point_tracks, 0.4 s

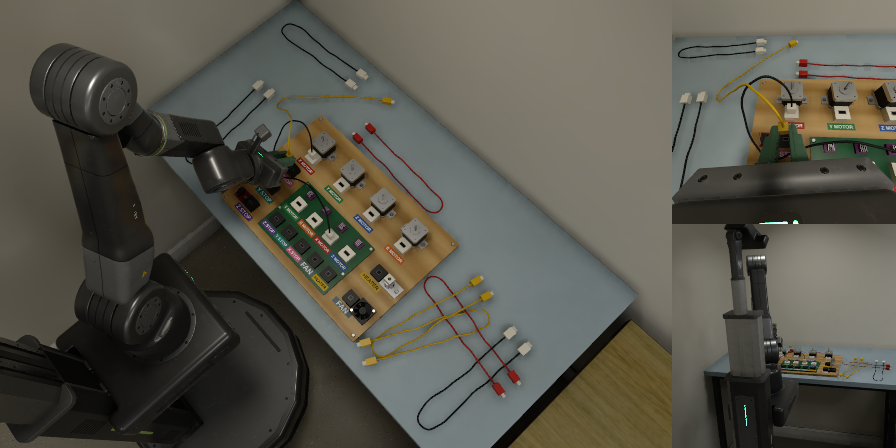R -111 -146 1309, 52 -20 83, 74 60 -31, 13. Base. Camera 1237, -7 -37 -93
0: (251.1, 164.0, 1.209)
1: (280.1, 153.4, 1.314)
2: (290.5, 161.7, 1.304)
base: (0.000, 0.000, 0.000)

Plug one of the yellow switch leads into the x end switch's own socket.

0: (250.1, 167.8, 1.232)
1: (282.6, 161.0, 1.334)
2: (288.3, 166.6, 1.327)
